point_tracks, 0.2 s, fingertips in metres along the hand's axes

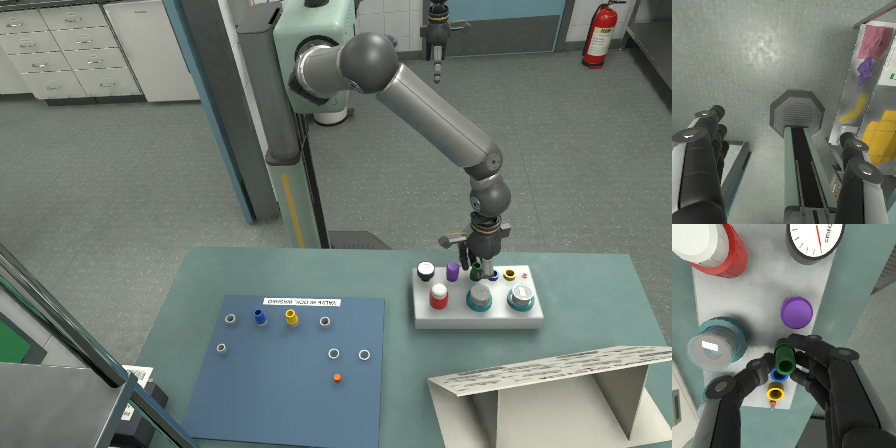R 332 102 1052, 13 66 74, -19 -71 67, 17, tips 0 -17 145, 23 13 146, 0 18 147, -23 13 146. L 322 -506 1442, 12 69 71, -12 72 -68, 126, tips 0 76 145, 23 -74 147, 0 -74 147, -23 -74 147. Base. Camera 945, -12 -69 -71
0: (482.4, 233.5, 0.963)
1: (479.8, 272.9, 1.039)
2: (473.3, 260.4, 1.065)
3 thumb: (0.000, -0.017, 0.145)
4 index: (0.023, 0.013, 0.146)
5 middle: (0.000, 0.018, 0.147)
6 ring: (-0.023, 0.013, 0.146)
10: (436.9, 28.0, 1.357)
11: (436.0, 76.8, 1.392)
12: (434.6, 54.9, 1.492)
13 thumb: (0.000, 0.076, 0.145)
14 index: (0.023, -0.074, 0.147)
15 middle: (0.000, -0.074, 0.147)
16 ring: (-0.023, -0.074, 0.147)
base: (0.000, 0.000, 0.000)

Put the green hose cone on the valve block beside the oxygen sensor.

0: (482.4, 233.4, 0.964)
1: (478.4, 270.3, 1.045)
2: (474.5, 262.8, 1.060)
3 thumb: (0.000, -0.016, 0.144)
5 middle: (0.000, 0.015, 0.146)
10: (436.9, 28.0, 1.357)
11: (436.1, 76.8, 1.392)
12: (434.6, 54.9, 1.492)
